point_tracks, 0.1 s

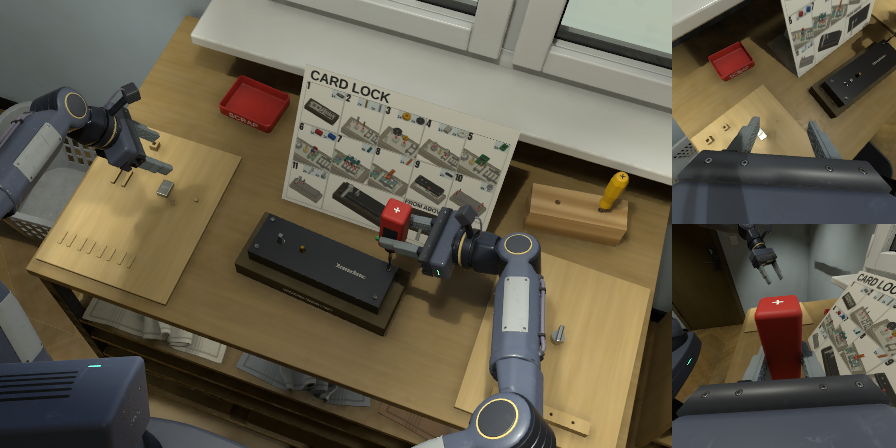R 98 12 1349, -87 -21 46, 42 -79 45, 42. L -325 -131 1430, 51 21 83, 40 80 -44, 68. Base. Camera 1413, 1 -49 -87
0: (457.3, 245.3, 1.294)
1: (384.9, 244.5, 1.335)
2: (398.9, 216.0, 1.362)
10: (107.4, 131.2, 1.329)
11: (164.4, 169.8, 1.410)
12: (149.7, 133.1, 1.449)
base: (0.000, 0.000, 0.000)

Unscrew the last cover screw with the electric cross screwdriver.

0: (456.3, 247.1, 1.300)
1: (385.5, 244.2, 1.344)
2: (397.2, 220.3, 1.367)
10: (107.5, 131.1, 1.330)
11: (164.6, 169.7, 1.410)
12: (149.8, 133.0, 1.449)
